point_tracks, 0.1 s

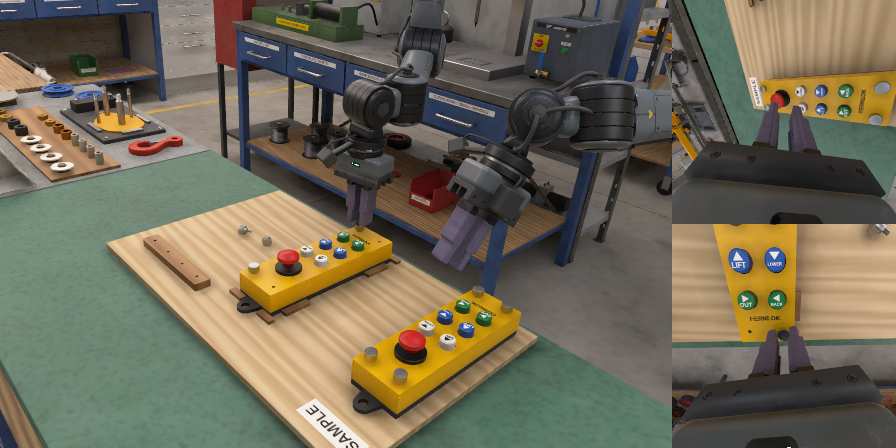R 44 -15 1054, -5 89 46, -78 -33 54, 16. L 154 42 775, -49 86 15, 78 36 51, 18. Base. Camera 565, 5 -88 -47
0: (364.0, 152.8, 0.999)
1: (367.0, 218.0, 1.045)
2: (351.1, 211.6, 1.064)
10: (497.7, 176.5, 0.757)
11: (459.3, 258.9, 0.785)
12: (439.9, 249.4, 0.765)
base: (0.000, 0.000, 0.000)

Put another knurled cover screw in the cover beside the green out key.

0: (342.9, 143.2, 0.996)
1: (346.9, 208.1, 1.045)
2: (330.5, 203.2, 1.059)
10: (497.5, 176.5, 0.757)
11: (459.0, 258.9, 0.785)
12: (439.6, 249.4, 0.765)
